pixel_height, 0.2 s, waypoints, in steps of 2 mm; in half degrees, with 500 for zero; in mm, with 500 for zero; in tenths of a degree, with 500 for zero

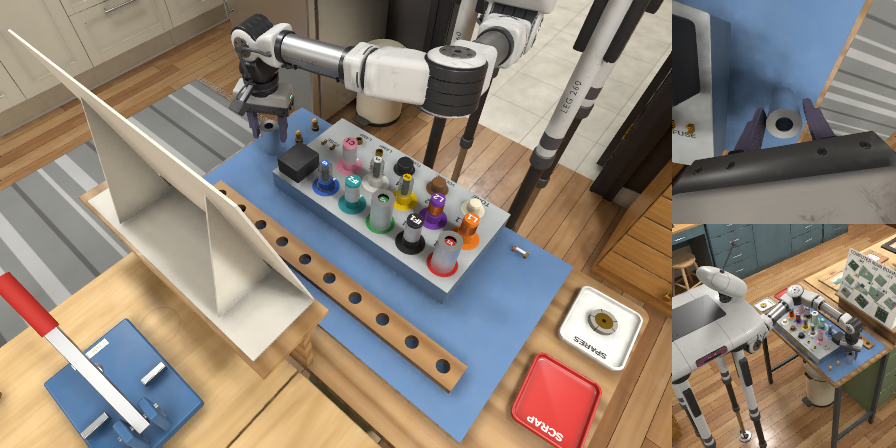R -147 652 730, 0 100 0, -98 0 20, 51. Base. Camera 1572, 0 80 59, 100 0 0

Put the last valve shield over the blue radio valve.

R269133460500500500460 B500500500
